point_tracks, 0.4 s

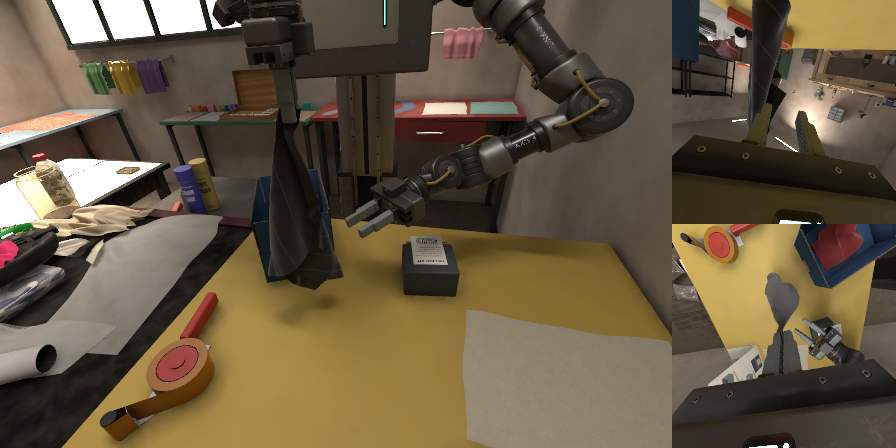R -69 -166 472, 8 83 55, 23 -55 80, 2. L 43 3 605, -83 50 -26, 50 44 -75, 34. Base. Camera 1366, -8 -84 -54
0: (274.5, 17.4, 0.406)
1: (286.7, 114.4, 0.463)
2: (291.7, 110.6, 0.481)
10: (405.1, 194.9, 0.636)
11: (365.2, 230.9, 0.585)
12: (349.7, 218.4, 0.626)
base: (0.000, 0.000, 0.000)

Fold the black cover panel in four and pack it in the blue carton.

0: (274.5, 17.0, 0.406)
1: (288.4, 114.0, 0.463)
2: (290.1, 110.6, 0.480)
10: (405.1, 194.4, 0.637)
11: (363.5, 229.8, 0.590)
12: (349.1, 217.1, 0.631)
